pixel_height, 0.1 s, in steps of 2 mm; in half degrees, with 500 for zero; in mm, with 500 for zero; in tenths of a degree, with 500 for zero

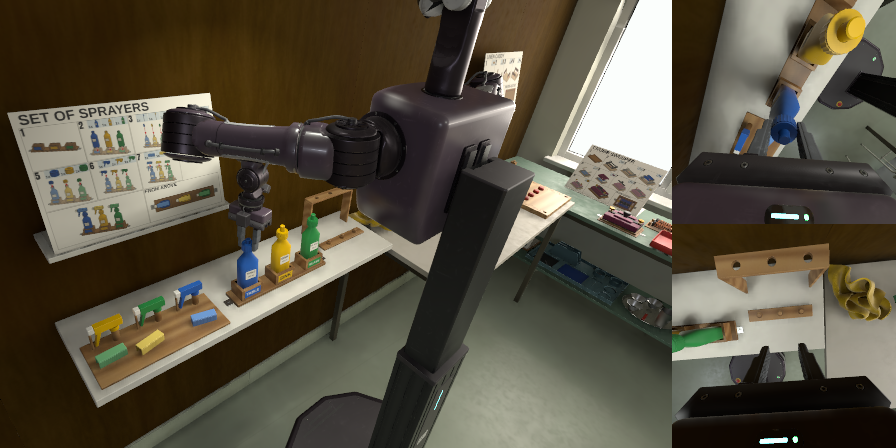R 191 639 1269, -13 98 13, 72 0 70, 40. L -160 699 948, -3 100 -7, 92 0 -39, 35. Base. Camera 1691, 7 53 84, 99 -13 0

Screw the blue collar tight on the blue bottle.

R365187526500500500500 L247243496500553500490 B500500500
